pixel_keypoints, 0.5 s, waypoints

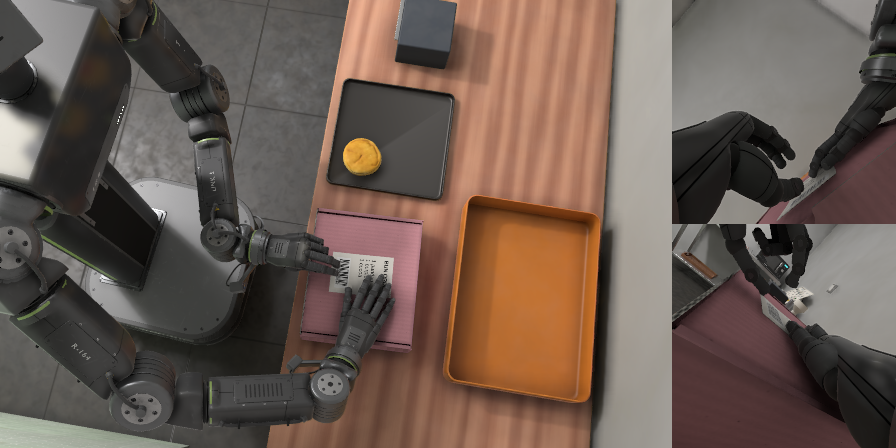R 42 177 1250, 16 -8 98, 39 -91 -14, 25, tips 47 87 62, 24 121 78, 3 131 83, -16 122 78, -34 103 72. L -12 82 1198, 83 30 47, -52 13 84, 18, tips 13 -23 104, 20 -55 105, 5 -54 105, -9 -34 55, -18 -33 50. Base. Camera 1284, 0 -27 -96

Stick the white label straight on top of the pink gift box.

R513659502517652502526624503t500499501i499500503m501493508r501499503l500501498 L428536499479565501492563497t500500500i500500500m500500500r500500500l500500500 B500500500
